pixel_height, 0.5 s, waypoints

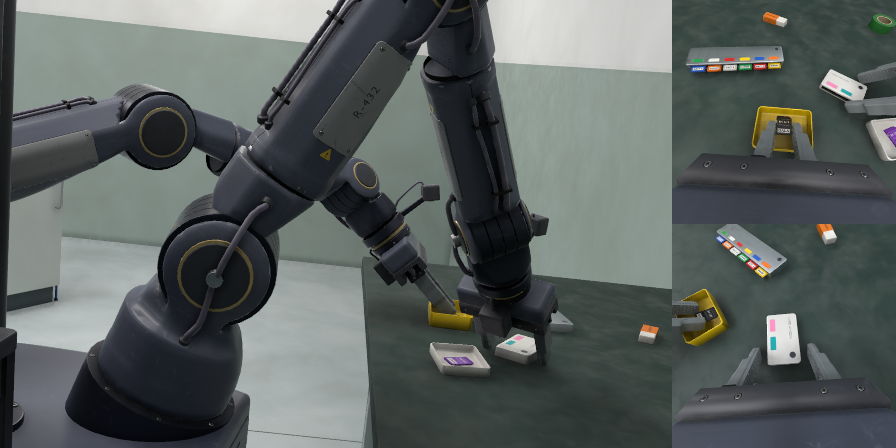R 271 347 1038, 34 79 51, 83 0 -56, 66. L 197 342 1175, 71 70 -6, -8 0 -100, 23. Camera 365, 2 20 98, 99 -11 0

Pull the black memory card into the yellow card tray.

R515341024 L445300029500500500515
